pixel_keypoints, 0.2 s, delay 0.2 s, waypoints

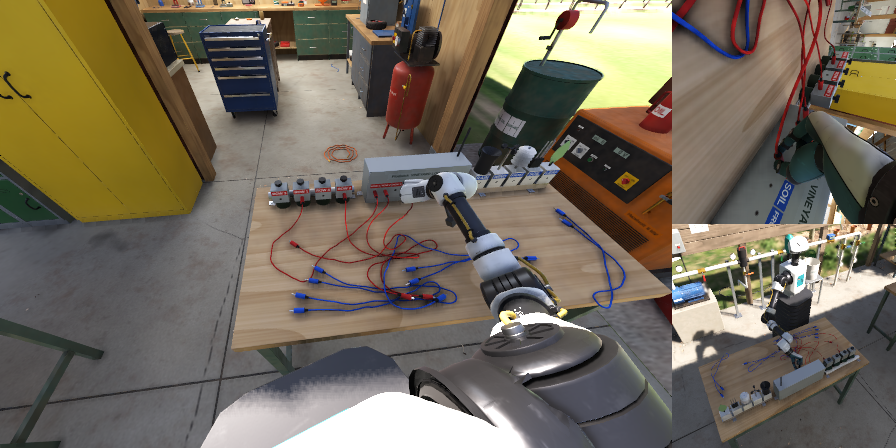R 265 -104 847, 14 -15 98, -98 13 16, 3, tips 13 32 124, 17 55 126, 6 45 63, -10 43 57, -22 41 52. Base. Head -22 48. Camera 635, 0 -66 -75

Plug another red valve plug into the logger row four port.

R578459503572456504569456501t502510498i501491497m500500500r500500499l500500500 B500499500
